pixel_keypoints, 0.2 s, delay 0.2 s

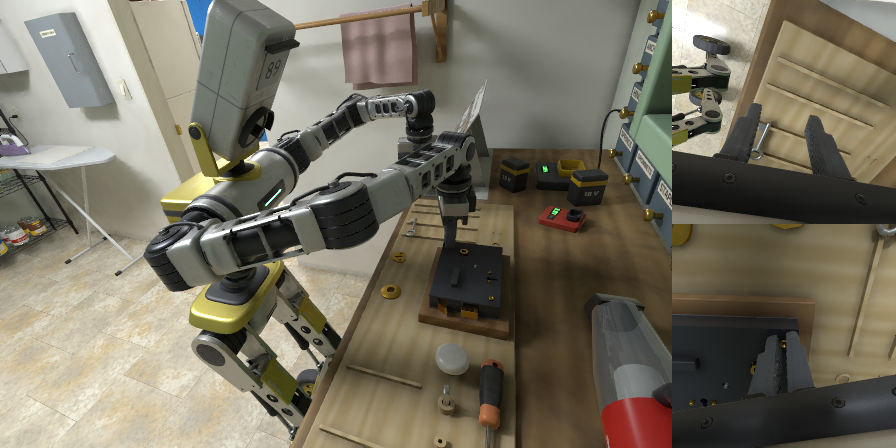R 250 35 757, 13 84 52, 14 -53 83, 7. L 233 -119 955, 14 84 52, 97 0 -26, 45. Base. Camera 539, -14 -84 -52

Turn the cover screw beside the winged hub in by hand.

R614450499609525510616520489 L582372500 B500500500
